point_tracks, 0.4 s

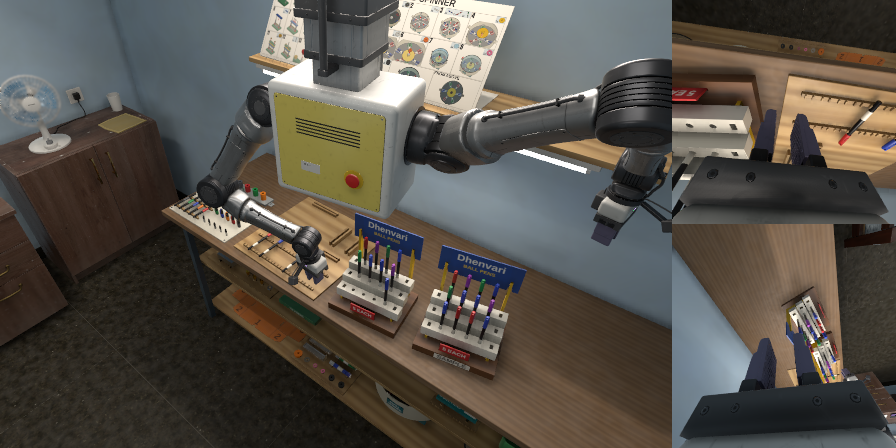R 607 23 974, 1 77 63, -74 43 -52, 24. L -70 176 1451, 11 70 70, -74 -41 53, 21. Base. Camera 1171, -1 -78 -63
0: (626.5, 189.5, 0.898)
1: (608.1, 228.9, 0.985)
2: (599.9, 237.6, 0.962)
10: (308.6, 252.0, 1.367)
11: (309.8, 272.5, 1.462)
12: (318.5, 278.4, 1.440)
base: (0.000, 0.000, 0.000)

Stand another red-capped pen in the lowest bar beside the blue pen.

0: (626.5, 189.5, 0.897)
1: (608.2, 228.9, 0.985)
2: (600.0, 237.7, 0.962)
10: (305.1, 236.3, 1.443)
11: (298.9, 262.1, 1.517)
12: (307.4, 267.5, 1.495)
